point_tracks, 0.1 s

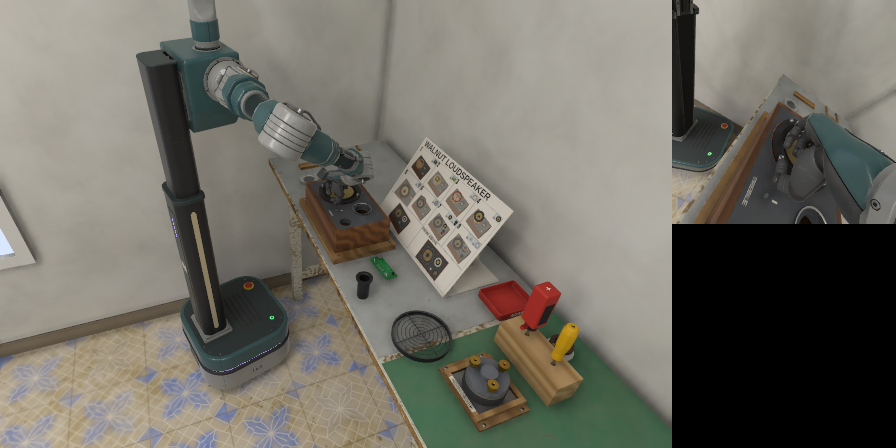R -13 -78 1377, -15 74 66, -36 -66 66, 9, tips 18 30 106, 18 64 108, 6 44 74, -10 41 66, -21 39 59. Base. Camera 898, 3 -79 -62
0: (336.7, 166.8, 1.298)
1: (332.6, 201.0, 1.368)
2: (329.4, 195.3, 1.387)
3: (0.018, 0.030, 0.106)
4: (0.018, 0.064, 0.108)
5: (0.006, 0.044, 0.074)
6: (-0.010, 0.041, 0.066)
7: (-0.021, 0.039, 0.059)
base: (0.000, 0.000, 0.000)

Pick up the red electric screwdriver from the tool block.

0: (337.0, 164.8, 1.295)
1: (332.9, 199.2, 1.364)
2: (329.6, 193.5, 1.383)
3: (0.017, 0.030, 0.106)
